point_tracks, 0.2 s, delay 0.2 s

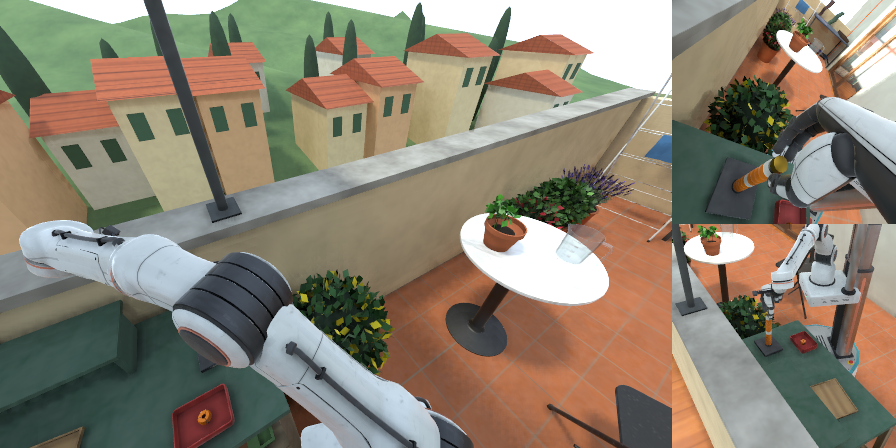R -366 207 651, 1 79 61, 95 -20 24, 31, tips 21 40 177, 34 93 178, 9 92 178, -15 61 81, -32 60 74. Base. Camera 1565, 0 -78 -62
0: (175.9, 271.5, 0.577)
1: (183.6, 305.2, 0.644)
2: (204.9, 299.8, 0.657)
3: (0.021, 0.040, 0.177)
4: (0.034, 0.093, 0.178)
5: (0.009, 0.092, 0.178)
6: (-0.015, 0.061, 0.081)
7: (-0.032, 0.060, 0.074)
base: (0.000, 0.000, 0.000)

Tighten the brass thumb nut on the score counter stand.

0: (175.7, 271.9, 0.573)
1: (184.6, 311.1, 0.629)
2: (203.7, 294.6, 0.667)
3: (0.021, 0.038, 0.177)
4: (0.034, 0.095, 0.178)
5: (0.009, 0.094, 0.178)
6: (-0.015, 0.060, 0.091)
7: (-0.030, 0.054, 0.083)
